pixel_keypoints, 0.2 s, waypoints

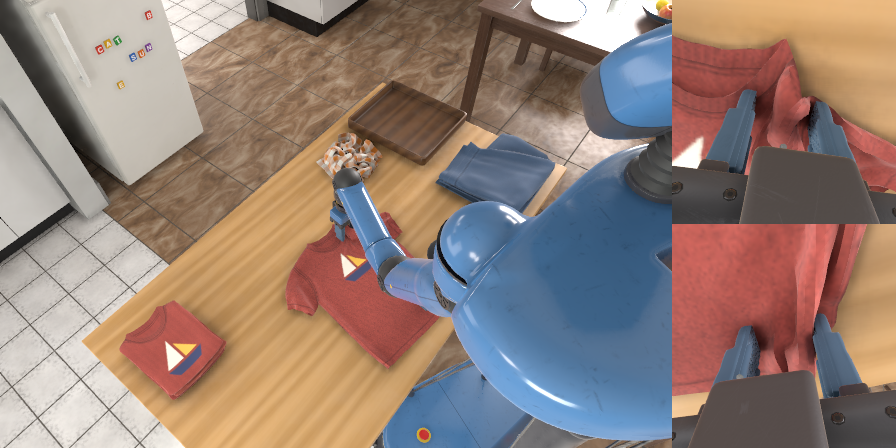R 260 204 1335, 3 59 80, 72 -57 40, 46. L 34 21 1479, 2 60 80, 72 -57 40, 46. Base. Camera 1213, -2 -60 -80

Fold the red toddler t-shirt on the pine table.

R598578502585622503599602500 L508475500516503499502519502 B500500500
